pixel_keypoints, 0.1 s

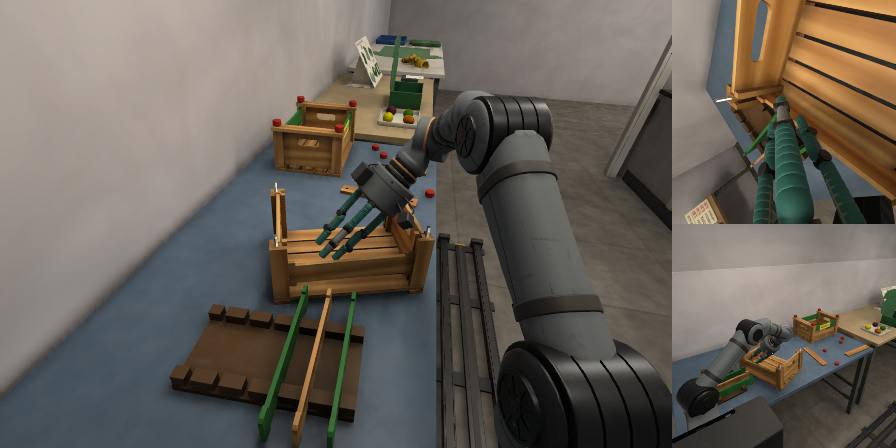R -15 50 735, -67 70 25, 19 -17 97, 40. Base. Camera 1361, 3 -82 -56

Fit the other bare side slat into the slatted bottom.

R525492445482563438490557435 B500500500
